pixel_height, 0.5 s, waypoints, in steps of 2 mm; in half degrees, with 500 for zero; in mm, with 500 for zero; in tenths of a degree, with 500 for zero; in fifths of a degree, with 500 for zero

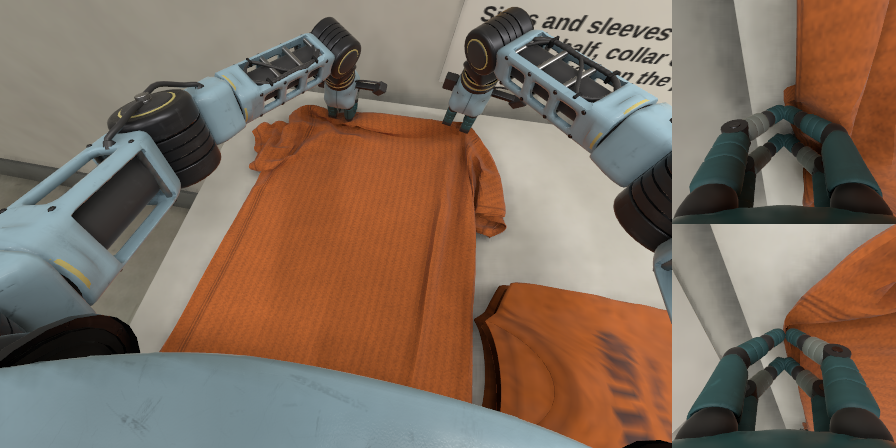R 261 460 522, 13 93 35, -40 37 -84, 0, tips 19 -6 133, 19 9 132, -19 5 133, -19 -5 133. L 23 492 595, 12 89 44, -22 46 -86, 0, tips 18 5 130, 19 -5 131, -19 -5 132, -19 5 131. Base. Head 12 60. Camera 1309, 0 87 49, 100 0 0

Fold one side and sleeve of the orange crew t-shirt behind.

R457114428498500499501t500525484i500465477m500465475r500535475 L344098419500500500500t500481489i500531479m500532478r500469478 B500500500 E500500
